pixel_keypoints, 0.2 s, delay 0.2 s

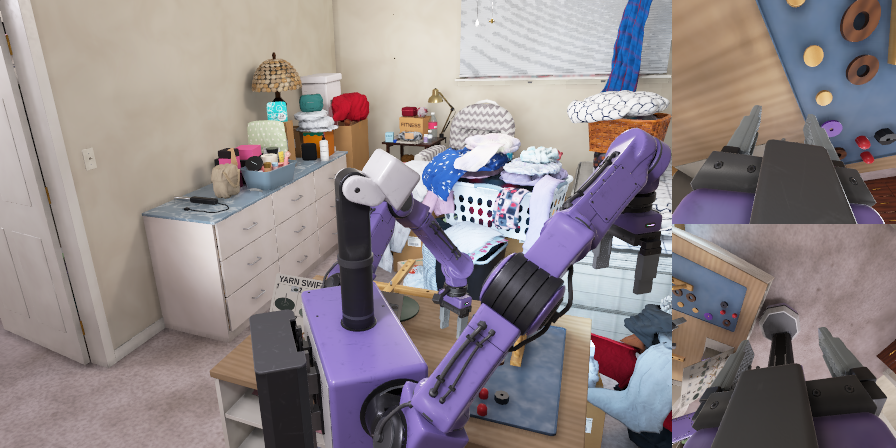R 501 87 929, 6 94 34, 20 33 -92, 94. L 359 323 1623, 0 95 32, 52 27 -81, 62. Base. Camera 1770, -6 -94 -34

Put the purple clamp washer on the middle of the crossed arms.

R790476500 L633639447633706441617684447 B500500500
